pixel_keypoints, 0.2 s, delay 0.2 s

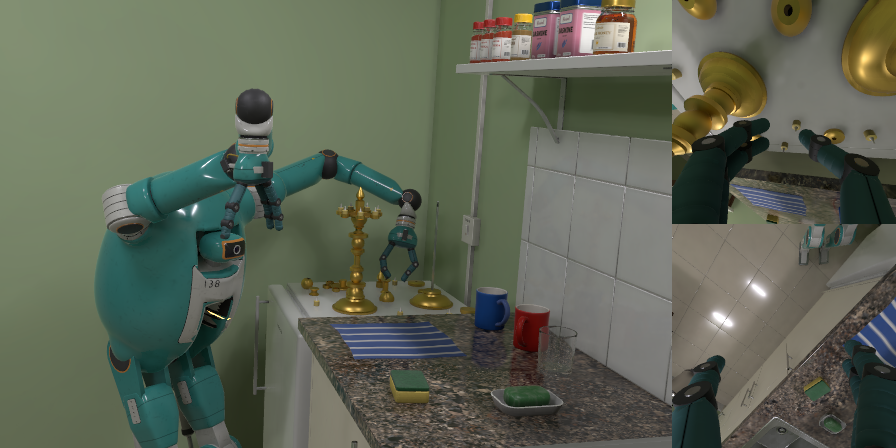R -167 6 1526, -4 99 16, 56 -11 82, 126, tips 0 -75 146, 12 74 147, -12 74 147. L 180 152 2312, -20 96 -22, 98 21 3, 32, tips 0 25 146, 12 -24 147, -12 -24 147. Base. Camera 633, 4 -99 -17

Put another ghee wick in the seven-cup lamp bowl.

R417413500 L567549484570608476556604473t500500500i500500500m500500500 B500500500
